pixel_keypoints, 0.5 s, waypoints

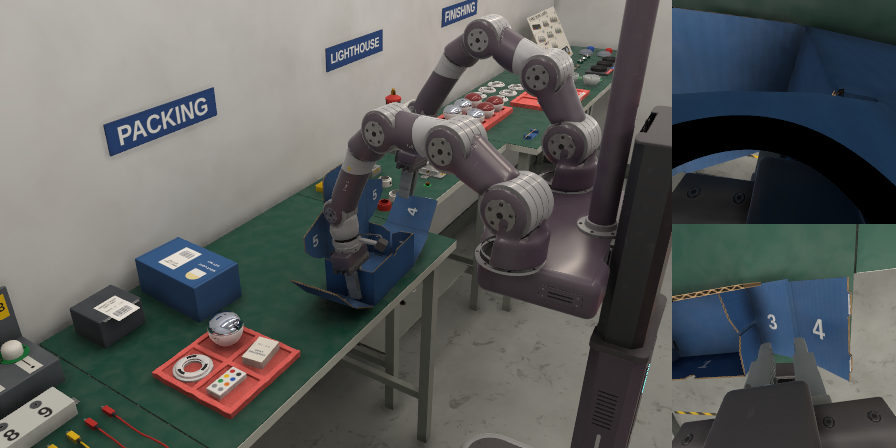R 194 -88 1737, -13 91 40, 52 -28 81, 22. L 53 169 1563, 19 91 37, 53 -41 74, 7. Base. Camera 911, -3 -88 -47

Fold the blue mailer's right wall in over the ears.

R599379558588441548593438548 L511540504525600504518610500 B500500500
